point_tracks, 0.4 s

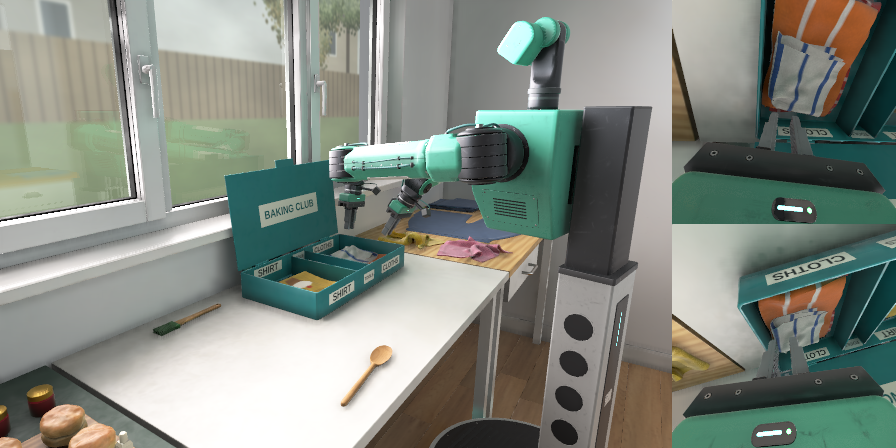R 181 25 1598, -46 80 38, -57 6 -82, 17. L 49 6 1688, -11 98 15, -58 6 -82, 19. Base. Camera 543, 0 -97 -24
0: (403.9, 202.3, 1.552)
1: (388.8, 229.8, 1.613)
2: (383.8, 230.6, 1.582)
10: (351.9, 192.7, 1.670)
11: (345.4, 225.1, 1.672)
12: (351.1, 224.4, 1.704)
base: (0.000, 0.000, 0.000)

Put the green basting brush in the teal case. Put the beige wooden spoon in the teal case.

0: (405.0, 200.0, 1.548)
1: (389.8, 227.7, 1.609)
2: (384.8, 228.5, 1.578)
10: (352.0, 190.6, 1.668)
11: (345.5, 223.0, 1.670)
12: (351.3, 222.4, 1.701)
